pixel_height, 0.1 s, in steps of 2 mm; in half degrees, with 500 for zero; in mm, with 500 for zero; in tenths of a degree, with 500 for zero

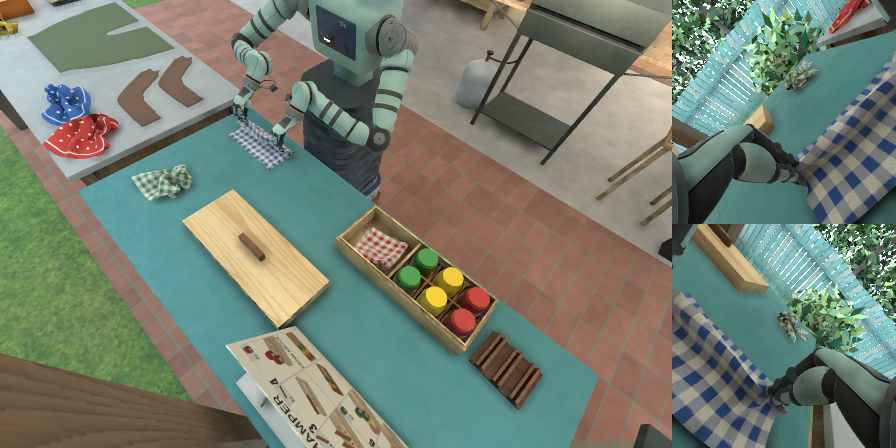R -300 801 1003, -8 99 -9, -68 -12 -73, 0, tips 11 36 105, 21 39 105, 2 43 107. L -150 801 863, -8 99 -9, 67 12 73, 0, tips 14 -34 106, 22 -41 105, 4 -40 105. Base. Camera 1646, 6 83 55, 100 -7 0

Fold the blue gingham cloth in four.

R241120419497500502500t503518494i496492496m501493496 L277147419497500502500t500481493i495511496m500505497
